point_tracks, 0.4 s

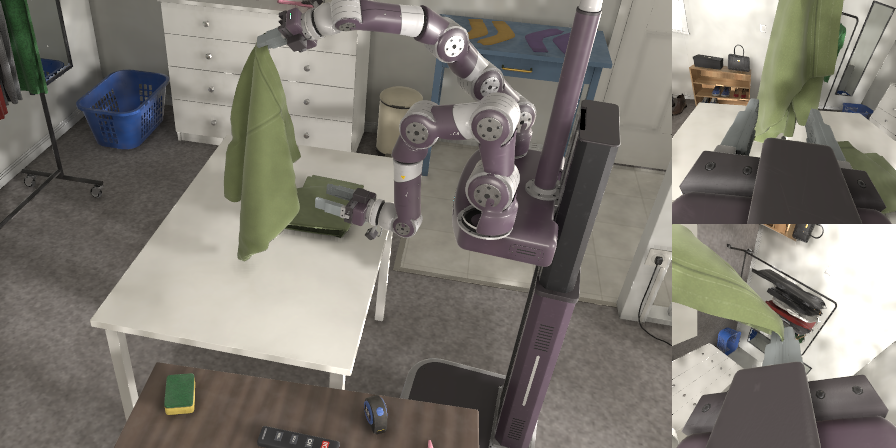R -172 -431 1598, -87 17 46, -49 -35 -80, 3. L -26 -71 1741, -91 -29 28, 40 -53 75, 60. Base. Camera 1264, 3 -81 -59
0: (305.6, 26.2, 1.543)
1: (265.4, 44.2, 1.607)
2: (259.8, 38.8, 1.589)
10: (367.8, 208.7, 1.707)
11: (331.1, 187.8, 1.771)
12: (318.2, 203.3, 1.711)
base: (0.000, 0.000, 0.000)

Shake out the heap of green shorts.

0: (304.4, 26.3, 1.541)
1: (264.5, 44.7, 1.606)
2: (259.6, 38.9, 1.592)
10: (367.9, 208.7, 1.707)
11: (331.2, 187.7, 1.771)
12: (318.4, 203.2, 1.711)
